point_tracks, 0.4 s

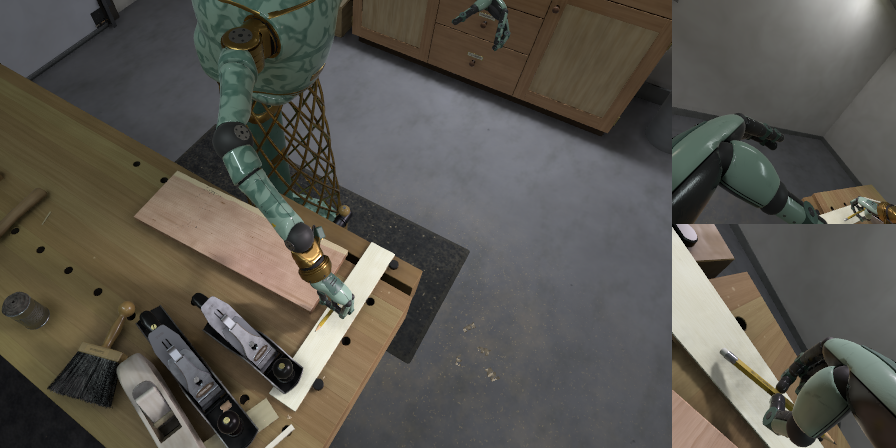R -3 183 942, -13 69 71, 84 45 -29, 0, tips 15 28 91, 17 43 92, 6 37 57. L 295 -403 944, -61 77 -17, -78 -57 25, 81, tips 13 10 103, 18 -89 104, 3 -89 105. Camera 1807, 0 -54 -84
0: (341.4, 275.8, 0.857)
1: (329.5, 308.2, 0.945)
2: (337.5, 313.0, 0.939)
3: (0.015, 0.028, 0.091)
4: (0.017, 0.043, 0.092)
5: (0.006, 0.037, 0.057)
10: (507.3, -8.6, 0.964)
11: (455.3, 19.7, 0.957)
12: (496.7, 41.8, 0.931)
13: (0.013, 0.010, 0.103)
14: (0.018, -0.089, 0.104)
15: (0.003, -0.089, 0.105)

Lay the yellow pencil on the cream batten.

0: (343.3, 283.3, 0.878)
1: (331.7, 314.6, 0.966)
2: (339.6, 319.4, 0.960)
3: (0.015, 0.031, 0.090)
4: (0.017, 0.040, 0.090)
5: (0.006, 0.037, 0.055)
10: (506.7, -8.9, 0.964)
11: (454.7, 19.3, 0.957)
12: (496.0, 41.4, 0.931)
